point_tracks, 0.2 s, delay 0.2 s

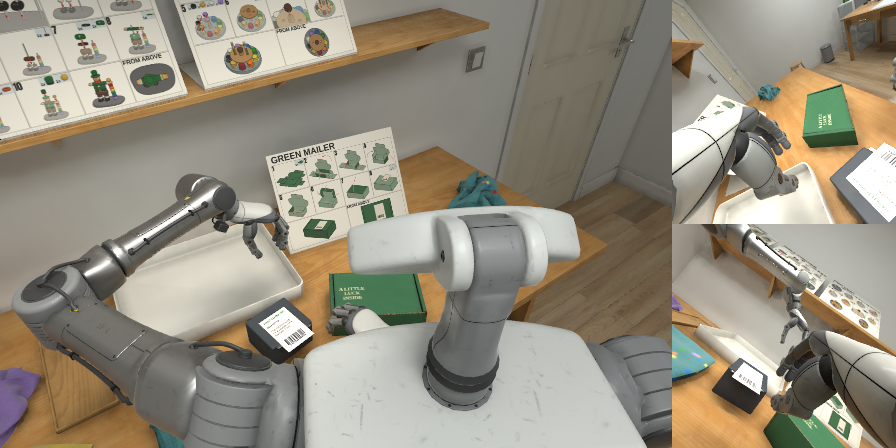R 9 238 996, -43 31 85, -54 -84 3, 28, tips 15 29 135, 25 73 135, 7 73 135, -11 73 131. L -160 59 1130, 13 79 60, -84 41 -36, 40, tips 14 -23 134, 25 -79 135, 7 -78 135, -11 -79 131. Base. Camera 1780, -2 -78 -62
0: (367.0, 328.7, 0.894)
1: (345.5, 345.1, 0.995)
2: (333.3, 325.9, 0.997)
3: (0.015, 0.029, 0.135)
4: (0.025, 0.073, 0.135)
5: (0.007, 0.073, 0.135)
6: (-0.011, 0.073, 0.131)
10: (256.9, 206.9, 1.058)
11: (257.4, 252.8, 1.119)
12: (279.5, 242.1, 1.141)
13: (0.014, -0.023, 0.134)
14: (0.025, -0.079, 0.135)
15: (0.007, -0.078, 0.135)
16: (-0.011, -0.079, 0.131)
base: (0.000, 0.000, 0.000)

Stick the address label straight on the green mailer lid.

0: (364.7, 333.3, 0.899)
1: (342.3, 347.8, 1.000)
2: (330.5, 328.6, 1.001)
6: (-0.011, 0.074, 0.131)
10: (257.4, 206.7, 1.060)
11: (257.8, 252.5, 1.121)
12: (279.8, 241.8, 1.142)
14: (0.025, -0.080, 0.135)
